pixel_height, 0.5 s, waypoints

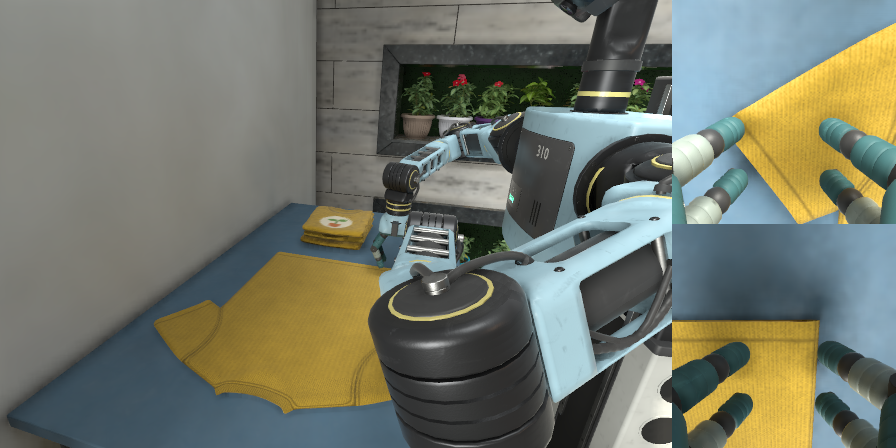R 158 417 821, 0 100 0, 96 0 -27, 40, tips 19 -28 131, 19 28 131, -19 28 131, -19 -29 131. L 141 417 470, 0 100 0, -96 1 27, 44, tips 19 29 131, 19 -32 131, -19 -32 131, -19 32 131. Base. Camera 459, 1 36 93, 100 -2 0

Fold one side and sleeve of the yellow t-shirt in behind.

R393263036500500500496t500502500i500498500m500498500r500502500 L415361036500500500496t500499500i500503500m500503500r500497500
